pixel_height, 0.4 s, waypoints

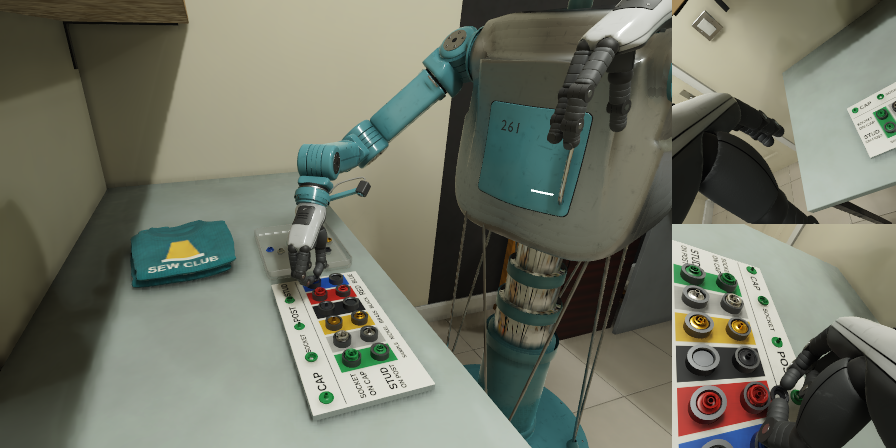R -39 390 623, 11 99 -9, -43 -3 -90, 4, tips 18 32 106, 18 60 108, 7 44 69. L 272 80 435, 0 100 0, 83 0 56, 96, tips 15 12 123, 21 -106 124, 4 -106 125. Base. Camera 429, 0 41 91, 100 0 0

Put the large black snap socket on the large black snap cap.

R324300031499496498498t500501500i500497499m500500500 L592125350 B500500500
